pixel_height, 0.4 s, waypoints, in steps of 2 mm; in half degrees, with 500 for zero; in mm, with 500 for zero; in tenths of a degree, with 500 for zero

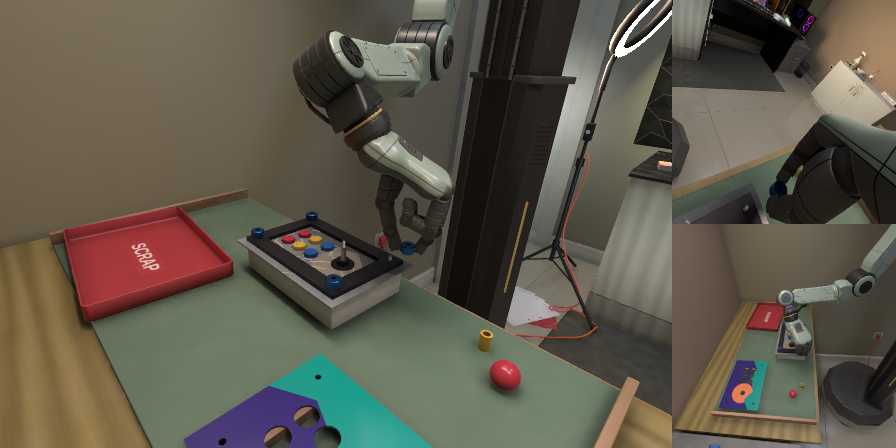R 115 247 493, -1 100 1, 97 1 -22, 7, tips 20 37 149, 21 73 151, 8 53 80, -13 50 71. Base. Camera 1166, 1 41 91, 100 -3 0

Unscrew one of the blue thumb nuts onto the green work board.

R426255455499578500493t501509498i502490497m500501497r500501497 B500500500
